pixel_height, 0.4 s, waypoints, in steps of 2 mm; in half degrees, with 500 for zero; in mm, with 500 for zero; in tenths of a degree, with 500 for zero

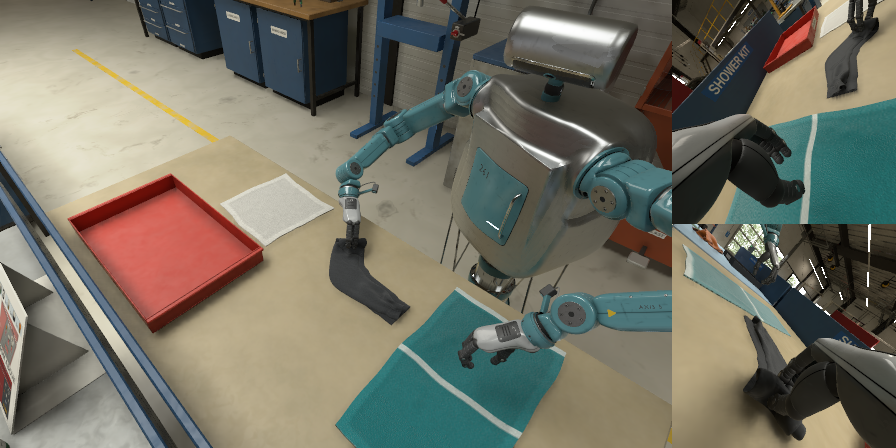R 54 823 825, -2 93 -37, -3 -37 -93, 7, tips 15 33 125, 21 56 126, 4 55 126. L 307 739 402, 0 100 0, 100 0 -5, 36, tips 15 -21 124, 21 -72 125, 4 -72 125. Base. Camera 1675, 0 67 74, 100 -1 0

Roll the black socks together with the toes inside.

R351244439545501498493t500508498i500490498m500493499 L481359468500500500499t500500500i500500500m500500500 B500500500
